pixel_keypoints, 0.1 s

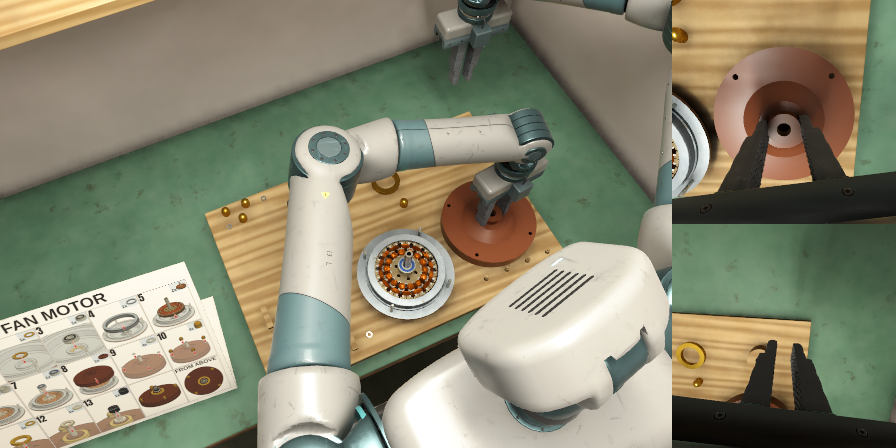R 253 -303 1216, 3 45 89, 95 -30 12, 19. L 309 -22 1188, 2 46 89, 86 -45 21, 39. Base. Camera 1128, -3 -45 -89

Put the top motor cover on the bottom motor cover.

R633211499 L665422453661463457641481459 B500500500
